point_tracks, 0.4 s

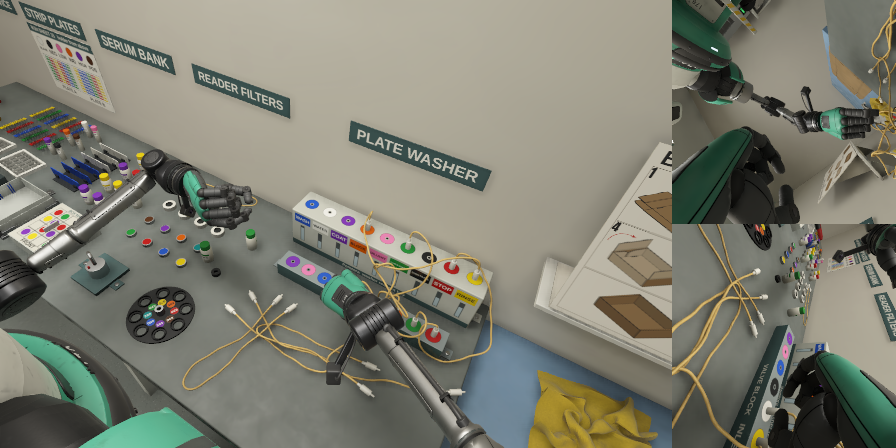R 29 164 765, 31 29 91, -77 -48 42, 6, tips 18 32 107, 18 62 108, 7 44 74, -10 40 66, -21 39 60. L -151 -36 697, 100 -5 1, -4 -71 71, 6, tips 17 -32 106, 18 -62 108, 6 -44 74, -10 -40 66, -21 -39 59. Base. Camera 754, 7 -71 -70
0: (330.6, 297.1, 0.656)
1: (354.6, 307.5, 0.759)
2: (344.4, 300.1, 0.770)
3: (0.018, 0.032, 0.107)
4: (0.018, 0.062, 0.108)
5: (0.007, 0.044, 0.074)
6: (-0.010, 0.040, 0.066)
7: (-0.021, 0.039, 0.060)
10: (188.2, 206.7, 0.696)
11: (253.9, 198.7, 0.706)
12: (252.4, 208.1, 0.688)
13: (0.017, -0.032, 0.106)
14: (0.018, -0.062, 0.108)
15: (0.006, -0.044, 0.074)
16: (-0.010, -0.040, 0.066)
17: (-0.021, -0.039, 0.059)
base: (0.000, 0.000, 0.000)

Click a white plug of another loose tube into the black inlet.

0: (348.1, 297.8, 0.652)
1: (357.8, 321.3, 0.750)
2: (346.4, 314.8, 0.759)
3: (0.018, 0.031, 0.107)
10: (188.3, 206.7, 0.696)
11: (254.1, 198.7, 0.706)
12: (252.5, 208.1, 0.688)
13: (0.018, -0.032, 0.106)
14: (0.018, -0.062, 0.107)
16: (-0.010, -0.039, 0.066)
